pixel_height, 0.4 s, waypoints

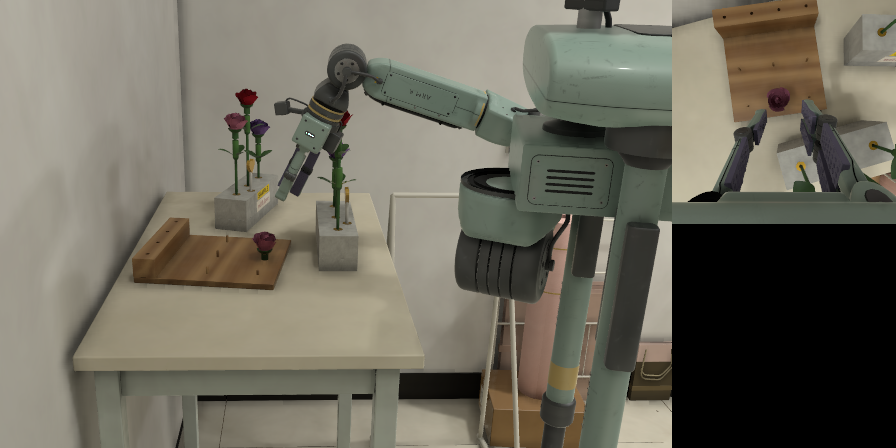R -79 376 1309, -42 90 10, 22 0 97, 44. Base. Camera 531, 1 32 95, 100 -2 0

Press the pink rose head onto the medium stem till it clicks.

R264217094500529500517 B500500500
